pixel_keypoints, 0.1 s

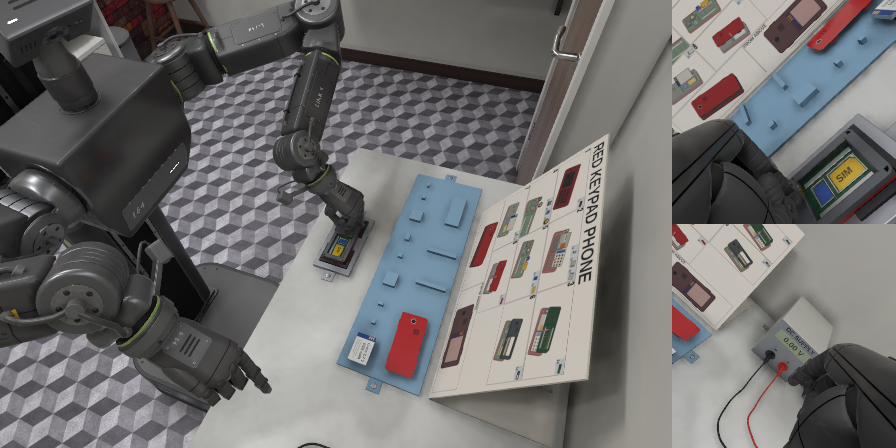R -129 181 535, 7 61 79, 93 25 -28, 61, tips 13 -11 103, 13 89 104, 5 37 63, -9 34 56, -18 33 50. L 23 11 912, 7 62 78, -91 -28 31, 0, tips 18 -37 68, 15 -39 104, 6 -37 62, -9 -34 56, -19 -32 51. Camera 760, -7 -61 -78

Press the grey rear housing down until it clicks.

R361658499364702501423738498t500500500i500500500m500500500r500500500l500500500 L506443492505501493513505493t500499499i499496501m500500500r500500500l500500500
